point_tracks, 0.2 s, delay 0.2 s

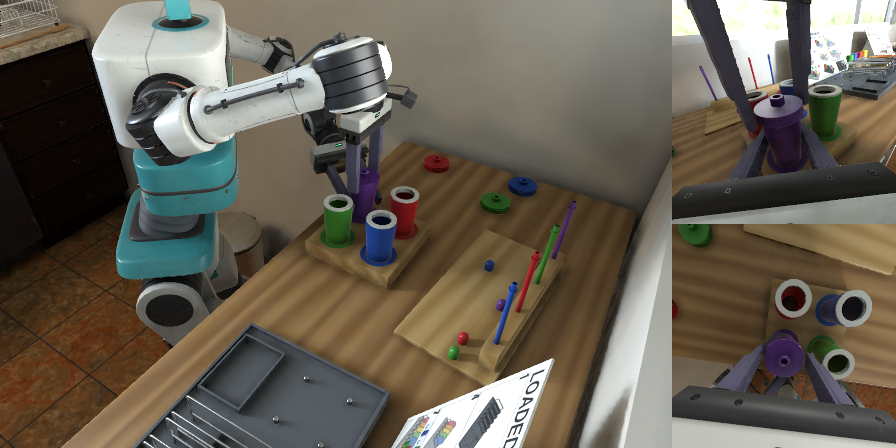R 60 -101 1091, -1 79 62, -54 52 -67, 78. L 62 -51 1121, 39 78 -49, -91 25 -33, 56. Base. Camera 1578, 1 -79 -62
0: (365.0, 125.6, 1.017)
1: (373.7, 165.9, 1.123)
2: (351.0, 186.8, 1.058)
10: (341.5, 160.8, 1.180)
11: (347.4, 204.0, 1.109)
12: (378.0, 196.0, 1.134)
base: (0.000, 0.000, 0.000)

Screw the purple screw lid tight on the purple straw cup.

0: (365.1, 125.3, 1.017)
1: (355.4, 164.3, 1.128)
2: (370.7, 188.1, 1.054)
10: (341.5, 160.8, 1.180)
11: (349.4, 203.4, 1.111)
12: (376.1, 196.5, 1.132)
